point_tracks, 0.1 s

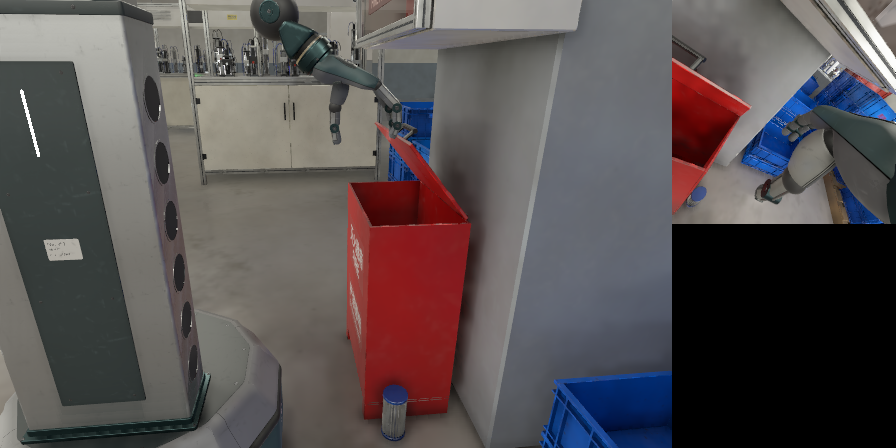R 50 -159 711, 16 91 38, 98 -10 -18, 84, tips 15 -2 124, 21 96 125, 4 96 125. Camera 838, 0 -93 -36
0: (353.4, 59.4, 0.665)
1: (334.4, 136.2, 0.720)
2: (393.0, 128.0, 0.701)
3: (0.015, -0.002, 0.124)
4: (0.021, 0.096, 0.125)
5: (0.004, 0.096, 0.125)

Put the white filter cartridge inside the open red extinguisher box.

0: (375.8, 74.1, 0.672)
1: (357.1, 149.2, 0.729)
2: (415.4, 140.1, 0.709)
3: (0.015, -0.003, 0.125)
